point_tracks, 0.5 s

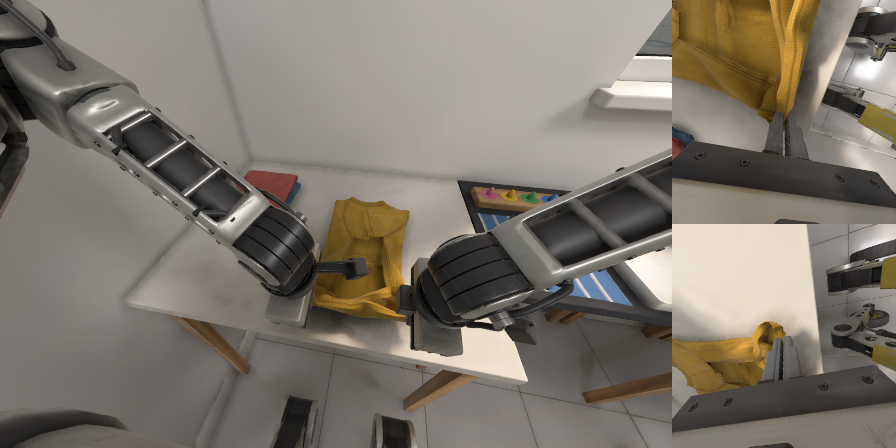R 131 158 376, 4 54 84, -18 83 -52, 2. L -52 135 400, 4 54 84, -17 83 -52, 5. Base. Camera 438, 0 -71 -70
0: (437.9, 299.1, 0.275)
1: (412.8, 310.2, 0.382)
2: (412.9, 324.0, 0.370)
10: (292.3, 275.4, 0.299)
11: (304.2, 305.5, 0.393)
12: (307.5, 291.4, 0.407)
base: (0.000, 0.000, 0.000)

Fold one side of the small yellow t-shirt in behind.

0: (431.5, 328.0, 0.284)
1: (409.0, 328.1, 0.392)
2: (408.8, 340.8, 0.383)
10: (290.8, 302.9, 0.307)
11: (303.3, 323.1, 0.405)
12: (306.7, 307.7, 0.418)
